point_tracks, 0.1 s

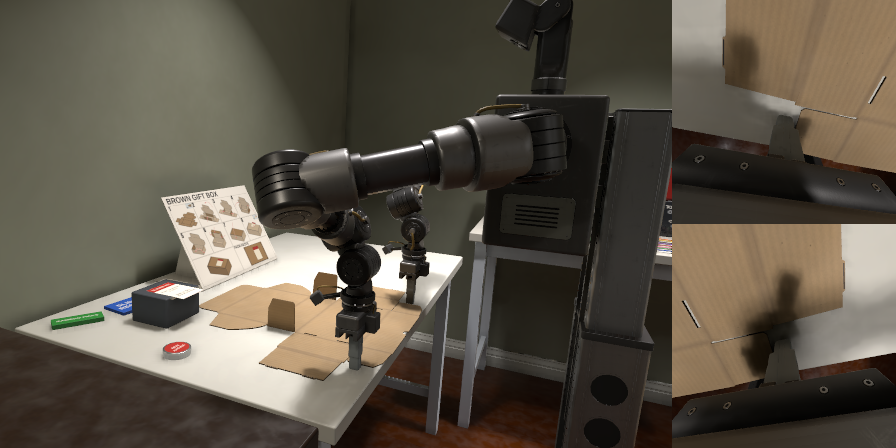R 214 216 1354, -4 98 20, 40 -17 90, 0. L 39 285 966, -3 98 19, 41 -16 90, 0. Base. Camera 476, 4 -98 -19
0: (412.2, 257.7, 1.330)
1: (408.4, 299.0, 1.345)
2: (410.2, 296.9, 1.363)
10: (356.4, 306.3, 0.944)
11: (355.9, 359.7, 0.975)
12: (352.3, 363.8, 0.957)
base: (0.000, 0.000, 0.000)

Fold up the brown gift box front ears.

0: (411.9, 258.6, 1.330)
1: (408.0, 299.8, 1.345)
2: (409.8, 297.7, 1.363)
10: (356.3, 307.3, 0.944)
11: (355.8, 360.6, 0.976)
12: (352.2, 364.7, 0.958)
